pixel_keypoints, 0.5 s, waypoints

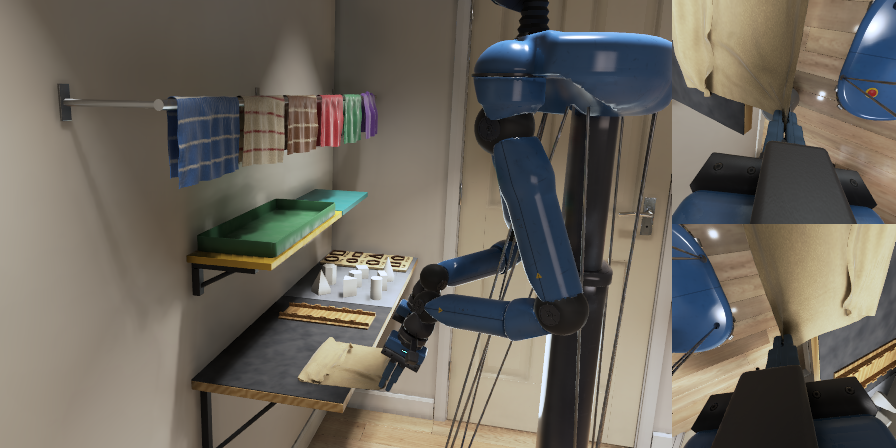R 168 335 1647, -41 86 30, -87 -46 15, 2. L 121 381 1438, -41 86 31, 88 46 -14, 7. Base. Camera 1468, 2 -98 -22

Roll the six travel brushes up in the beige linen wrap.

R577612498563670498558667498 L567659495552724494545719494
